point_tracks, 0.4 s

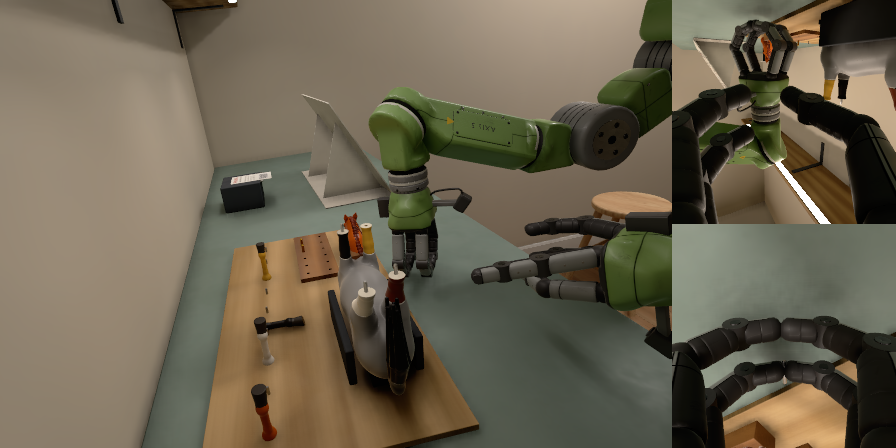R 140 81 662, 18 92 35, -36 39 -84, 0, tips 19 -8 130, 18 5 130, -18 7 131, -18 -8 131. L 217 35 451, -58 -2 81, -77 32 -54, 21, tips 18 4 145, 18 -33 147, -18 -33 146, -18 102 130. Base. Camera 359, -12 -92 -38
0: (410.3, 204.4, 0.620)
1: (419.3, 268.1, 0.671)
2: (417.2, 274.1, 0.654)
3: (0.019, -0.008, 0.130)
4: (0.018, 0.005, 0.130)
5: (-0.018, 0.007, 0.131)
6: (-0.018, -0.008, 0.131)
10: (653.9, 264.7, 0.353)
11: (514.5, 260.2, 0.440)
12: (533.0, 247.0, 0.462)
13: (0.018, 0.004, 0.145)
14: (0.018, -0.033, 0.147)
15: (-0.018, -0.033, 0.146)
16: (-0.018, 0.102, 0.130)
base: (0.000, 0.000, 0.000)

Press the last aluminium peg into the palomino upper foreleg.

0: (408.6, 192.4, 0.613)
1: (418.0, 257.7, 0.664)
2: (415.8, 263.4, 0.647)
4: (0.018, 0.003, 0.129)
5: (-0.018, 0.004, 0.129)
6: (-0.018, -0.004, 0.129)
10: (653.9, 264.7, 0.353)
11: (514.5, 260.3, 0.440)
12: (533.1, 247.0, 0.462)
13: (0.018, 0.005, 0.145)
15: (-0.018, -0.033, 0.147)
16: (-0.018, 0.104, 0.128)
